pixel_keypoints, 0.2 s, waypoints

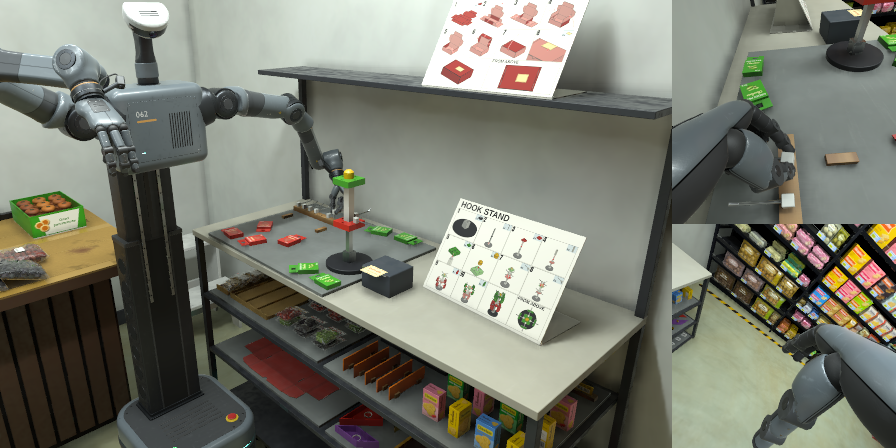R -461 -130 1177, 1 94 35, 67 25 -69, 96, tips 17 -13 122, 29 106 123, 6 107 125, -18 107 121. L -3 -56 2234, -37 93 1, -83 -34 45, 0, tips 15 -36 123, 25 -59 125, 6 -44 70, -13 -40 62. Base. Camera 806, -1 -94 -35

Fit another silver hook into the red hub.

R274321500 L504446468484480475487484472t505486496i499515494m500500497r500500497 B500500499
